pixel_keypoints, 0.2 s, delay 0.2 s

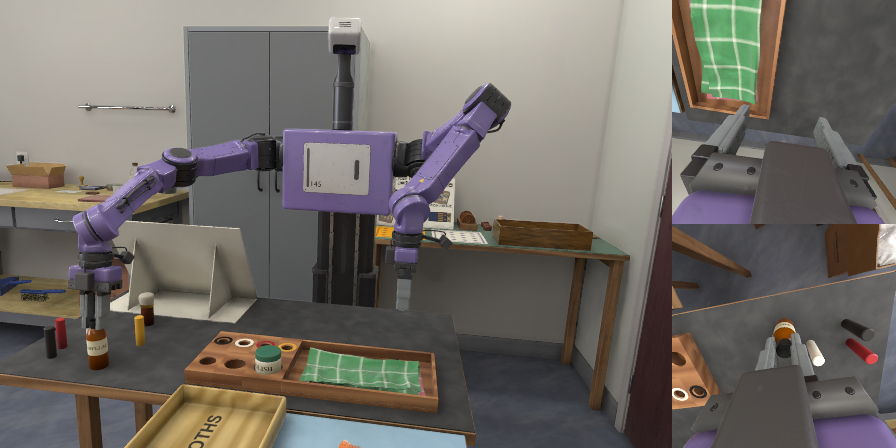R -519 212 1015, -5 100 6, -99 -6 15, 22. L 157 167 1093, -3 98 21, 16 -20 97, 94. Base. Camera 533, 3 -98 -20

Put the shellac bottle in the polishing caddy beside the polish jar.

R274532488277615489268615486 L569531500
